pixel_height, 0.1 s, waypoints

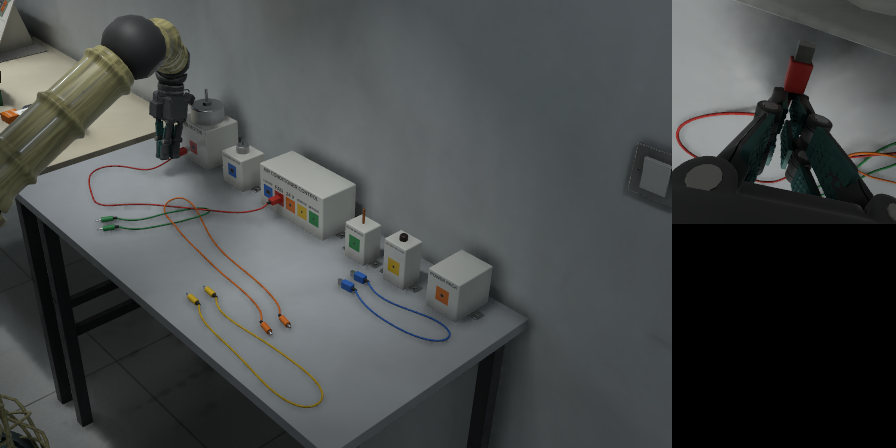R -400 945 1855, -10 98 -18, 68 -7 -73, 6. Base. Camera 1005, 1 53 85, 100 -2 0

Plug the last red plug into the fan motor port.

R169150056503505498501 B501500500
